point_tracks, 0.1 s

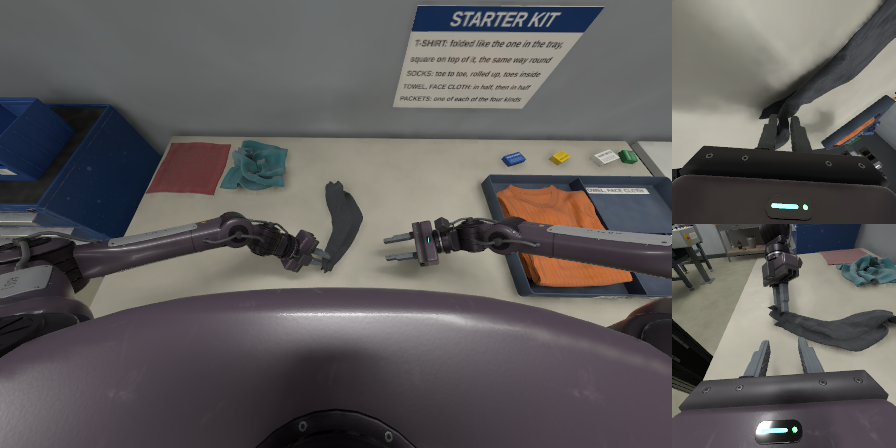R 151 71 633, -90 20 39, -1 -89 45, 40. L -39 108 693, 66 33 67, 58 -80 -17, 18. Base. Head 0 63. Camera 713, 0 -45 -89
0: (433.7, 240.9, 0.586)
1: (389.5, 258.5, 0.620)
2: (387.1, 238.5, 0.647)
10: (291.7, 247.8, 0.612)
11: (325.9, 253.1, 0.690)
12: (318.9, 262.6, 0.696)
base: (0.000, 0.000, 0.000)
head: (-0.001, 1.100)

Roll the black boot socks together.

0: (433.7, 241.0, 0.586)
1: (389.5, 258.6, 0.619)
2: (387.0, 238.5, 0.646)
10: (283.3, 245.2, 0.597)
11: (320.3, 249.4, 0.673)
12: (310.9, 262.2, 0.682)
head: (0.001, 1.099)
